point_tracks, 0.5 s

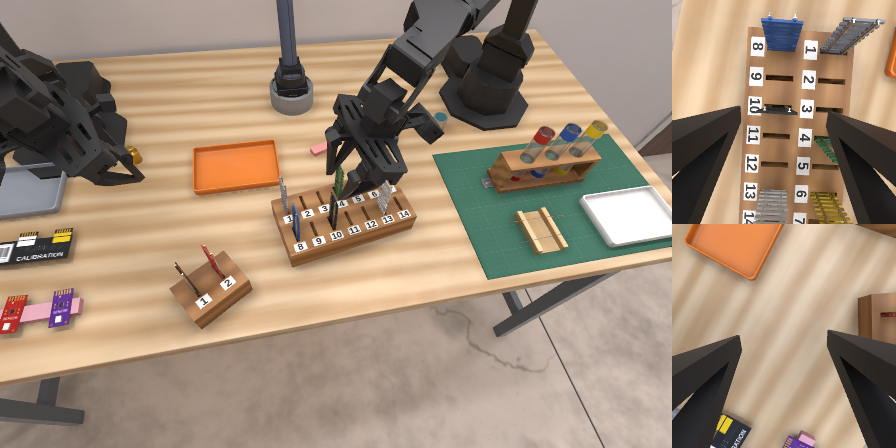R -291 -80 497, 18 32 93, 68 64 -35, 50. L 6 -64 551, -38 59 71, -37 -80 47, 50. Camera 588, 6 -52 -85
0: (43.5, 112.7, 0.385)
1: (112.5, 150.9, 0.509)
2: (136.9, 180.5, 0.485)
10: (375.1, 118.6, 0.465)
11: (330.5, 164.3, 0.567)
12: (347.6, 198.7, 0.534)

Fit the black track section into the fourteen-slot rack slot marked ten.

0: (43.7, 113.1, 0.386)
1: (112.7, 151.1, 0.509)
2: (137.1, 180.7, 0.485)
10: (406.3, 74.5, 0.454)
11: (355.0, 129.1, 0.555)
12: (374.1, 162.2, 0.523)
